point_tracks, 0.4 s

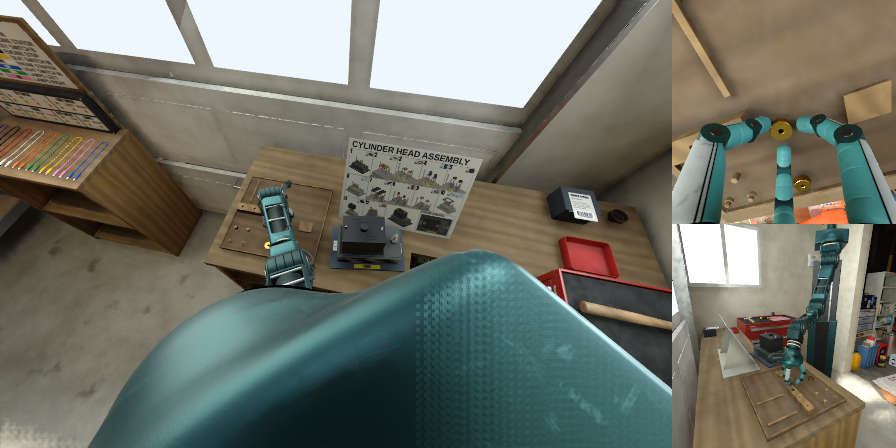R -214 -15 945, 0 48 88, 46 78 -43, 36, tips 0 -27 152, 23 13 152, -23 13 152. Base. Head -39 61. Camera 1711, 0 -48 -88
0: (270.5, 201.1, 0.840)
1: (275.1, 213.2, 0.957)
2: (280.6, 224.8, 0.933)
3: (0.000, -0.027, 0.152)
4: (0.023, 0.013, 0.152)
5: (-0.023, 0.013, 0.152)
base: (0.000, 0.000, 0.000)
head: (-0.687, 1.070)

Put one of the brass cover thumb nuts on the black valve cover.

0: (270.8, 201.7, 0.843)
1: (275.3, 213.7, 0.960)
2: (280.7, 225.1, 0.936)
3: (0.000, -0.025, 0.152)
4: (0.021, 0.012, 0.152)
5: (-0.021, 0.012, 0.152)
